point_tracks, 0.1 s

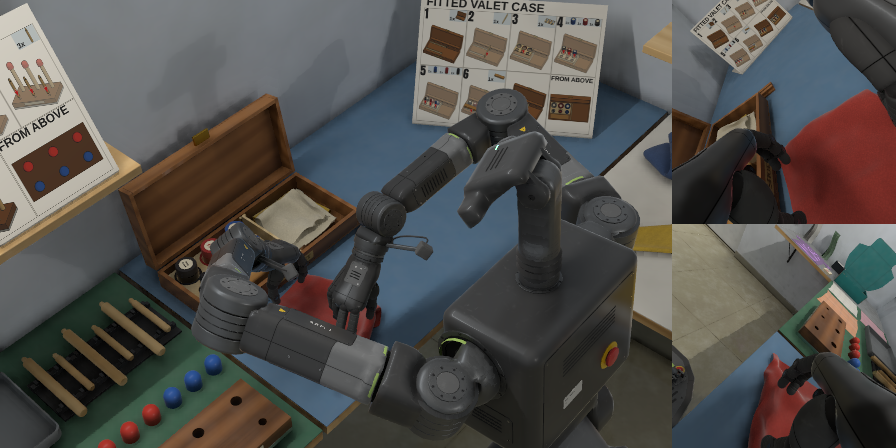R 44 191 1878, 3 73 68, -54 59 -60, 56, tips 15 11 124, 24 82 125, 6 82 126, -10 40 66, -22 39 60. L -96 123 1959, 6 71 70, -54 61 -58, 55, tips 15 -12 124, 24 -82 125, 6 -83 125, -10 -40 66, -21 -39 60. Base. Camera 1496, -5 -72 -69
0: (357.4, 280.5, 1.796)
1: (369.2, 311.9, 1.901)
2: (347.8, 338.2, 1.855)
3: (0.015, 0.011, 0.124)
4: (0.024, 0.082, 0.125)
5: (0.006, 0.082, 0.126)
6: (-0.010, 0.040, 0.066)
7: (-0.022, 0.039, 0.060)
10: (280.3, 243.2, 1.876)
11: (274.9, 298.8, 1.937)
12: (297.0, 273.9, 1.981)
13: (0.015, -0.012, 0.124)
14: (0.024, -0.082, 0.125)
15: (0.006, -0.083, 0.125)
16: (-0.010, -0.040, 0.066)
17: (-0.021, -0.039, 0.060)
base: (0.000, 0.000, 0.000)

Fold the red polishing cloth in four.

0: (356.0, 283.4, 1.803)
1: (367.9, 314.4, 1.908)
2: (346.3, 340.9, 1.862)
7: (-0.021, 0.039, 0.060)
10: (279.1, 248.0, 1.879)
11: (273.8, 303.4, 1.941)
12: (295.9, 278.5, 1.985)
13: (0.015, -0.011, 0.124)
14: (0.024, -0.081, 0.125)
17: (-0.021, -0.039, 0.059)
